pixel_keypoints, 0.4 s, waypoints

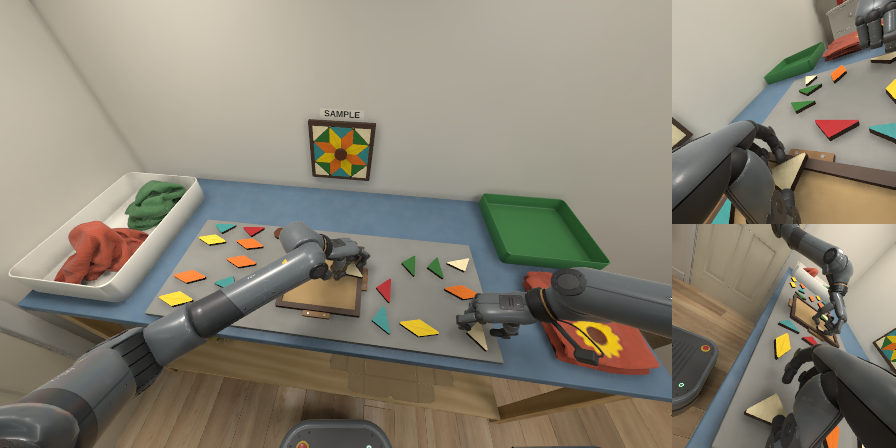R 334 246 577, 0 69 72, -94 -25 24, 25, tips 18 18 108, 27 75 109, 6 44 74, -13 40 67. L 43 132 705, 17 72 67, -79 51 -34, 19, tips 17 -21 108, 26 -69 109, 6 -44 72, -13 -40 64. Base. Camera 633, 0 -68 -73

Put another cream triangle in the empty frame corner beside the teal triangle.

R666621500649659502632651499t500500500i500500500m500500500r500500500 L504522473507568480514560474t501494498i500507498m500500495r500500495 B500500500
